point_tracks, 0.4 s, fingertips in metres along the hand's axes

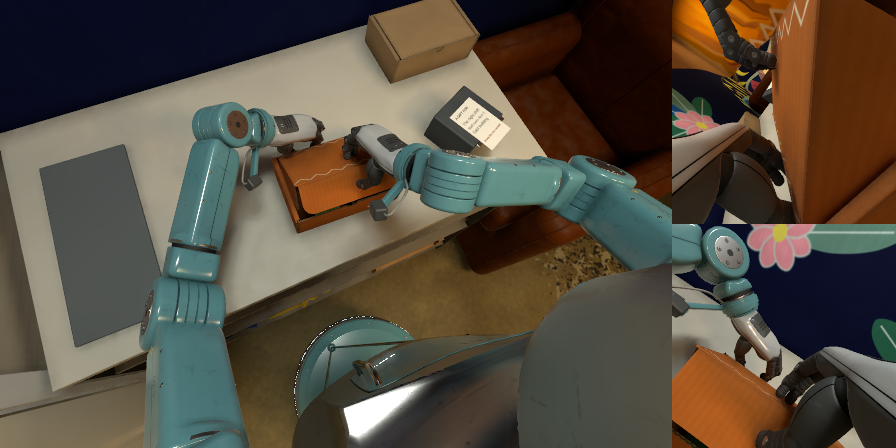R 36 -100 624, -30 24 92, -35 -93 13, 42, tips 16 19 124, 21 74 125, 5 77 125. L -71 -162 732, 1 9 100, -90 43 -3, 30, tips 15 -24 125, 21 -69 126, 4 -69 125. Base. Camera 1454, 8 -32 -95
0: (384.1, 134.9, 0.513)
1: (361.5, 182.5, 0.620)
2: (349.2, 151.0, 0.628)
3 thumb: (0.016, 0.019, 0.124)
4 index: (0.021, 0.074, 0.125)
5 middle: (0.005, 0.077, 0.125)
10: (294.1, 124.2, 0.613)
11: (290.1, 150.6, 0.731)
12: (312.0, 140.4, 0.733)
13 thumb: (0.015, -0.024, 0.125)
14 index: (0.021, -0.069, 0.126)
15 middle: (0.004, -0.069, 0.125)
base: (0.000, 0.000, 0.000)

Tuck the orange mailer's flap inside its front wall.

0: (385.9, 149.6, 0.523)
1: (357.8, 179.1, 0.636)
2: (350.0, 155.5, 0.634)
3 thumb: (0.015, 0.023, 0.124)
4 index: (0.021, 0.073, 0.125)
5 middle: (0.005, 0.074, 0.125)
10: (294.3, 124.0, 0.614)
11: (290.5, 150.3, 0.733)
12: (312.0, 140.3, 0.735)
13 thumb: (0.015, -0.025, 0.124)
